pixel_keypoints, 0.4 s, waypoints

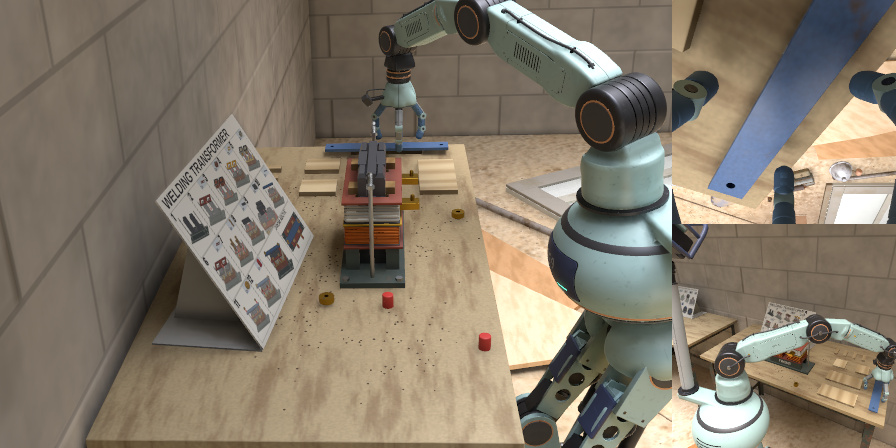R 159 -217 2223, 4 90 43, 6 -44 90, 100, tips 0 -58 147, 50 29 147, -50 29 147. Base. Camera 802, -4 -90 -43

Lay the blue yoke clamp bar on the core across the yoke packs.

R550315505550396503551369506t500500500i500500500m500500500
